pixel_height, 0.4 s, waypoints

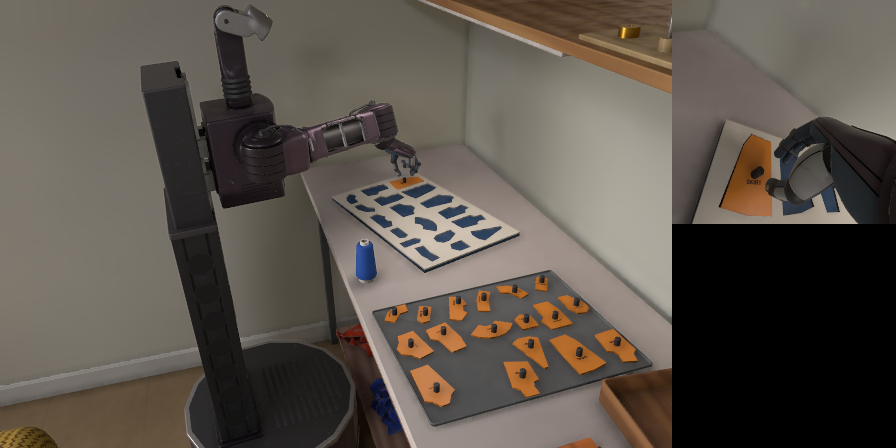R 154 728 1585, 6 100 1, 100 -6 1, 24, tips 12 21 104, 20 58 106, 6 58 106, -9 34 55, -18 33 50. Base. Camera 782, -4 49 87, 100 8 0

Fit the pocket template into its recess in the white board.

R424191057499533502499t500500500i500501500m500500500r500500500l501501500
